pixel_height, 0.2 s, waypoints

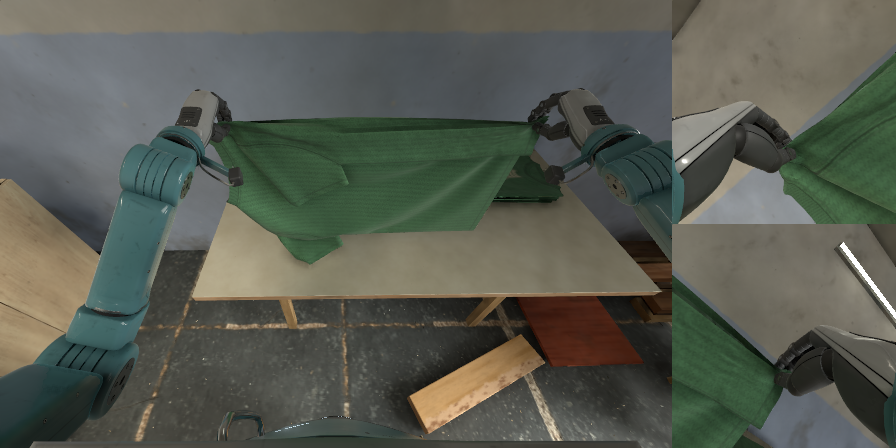R 402 267 504, 0 64 77, 0 -77 64, 0, tips 13 43 122, 22 57 125, 4 59 127. L -221 268 500, 0 63 77, 0 77 -63, 0, tips 16 -42 122, 20 -57 125, 5 -57 125. Base. Head 0 49. Camera 700, 0 75 66, 100 0 0

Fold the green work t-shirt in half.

R528124419498500500499t507529484i498478489m500485493 L228125419497500500499t503471484i499521490m500511495
